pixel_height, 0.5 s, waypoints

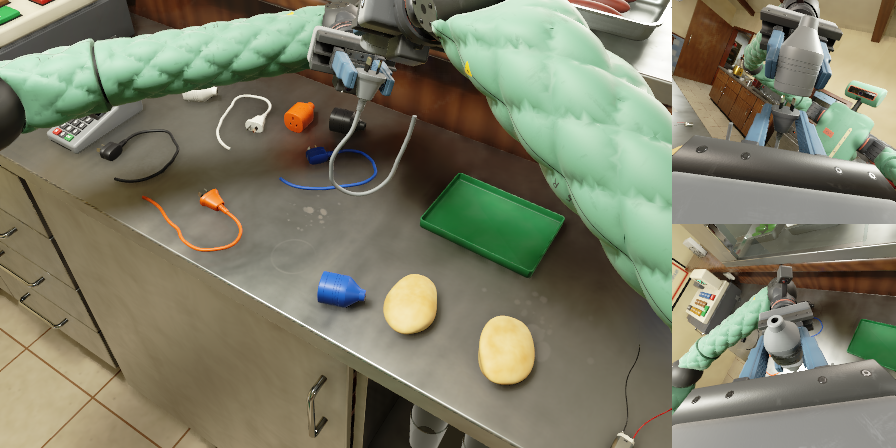R 54 333 620, -25 58 77, 95 30 8, 41. L 39 388 605, 16 -23 -96, -95 -29 -8, 35. Camera 698, 0 72 69, 100 0 0

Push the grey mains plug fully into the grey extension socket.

R381029366500500500490 L367077313501497502490
